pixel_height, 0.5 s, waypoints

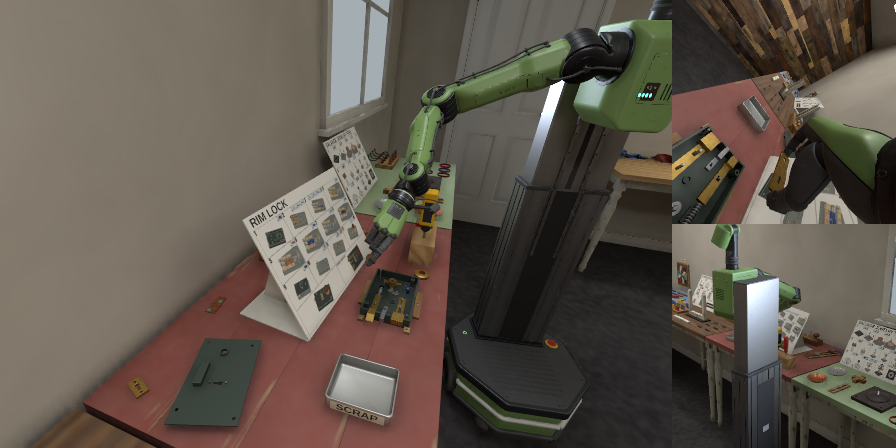R 103 410 640, -45 89 -8, -28 -22 -93, 36, tips 15 13 124, 16 82 125, 7 45 63, -11 43 56. Base. Camera 550, 2 45 89, 100 -3 0

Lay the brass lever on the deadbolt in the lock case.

R392269104510496504485t501509499i501492499m500500500r500500500
